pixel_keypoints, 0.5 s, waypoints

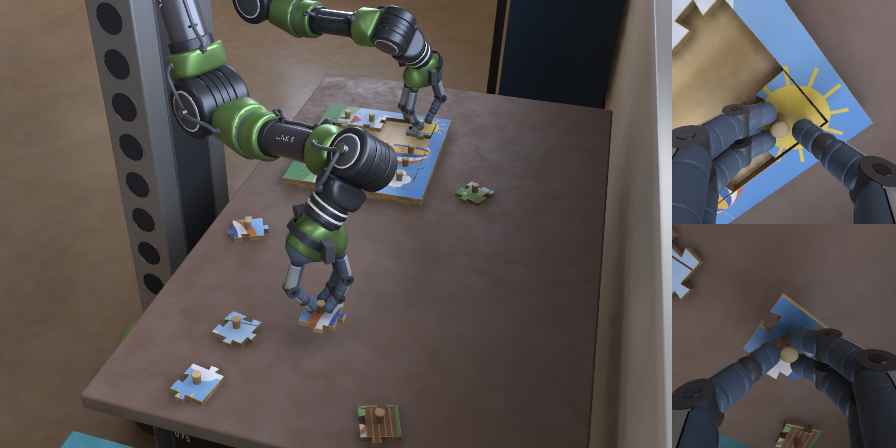R -26 115 1181, 1 82 57, 90 -25 35, 6, tips 0 -11 146, 12 12 146, -12 12 147. L 189 -229 1733, 6 79 61, 88 -33 34, 11, tips 0 15 146, 12 -14 146, -12 -13 147. Base. Camera 852, 0 -82 -58

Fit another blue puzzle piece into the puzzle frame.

R538444582555548564566541557t500502499i500499500m500499499 L565242483572317482555321485t500502500i500498500m500496500 B500500500
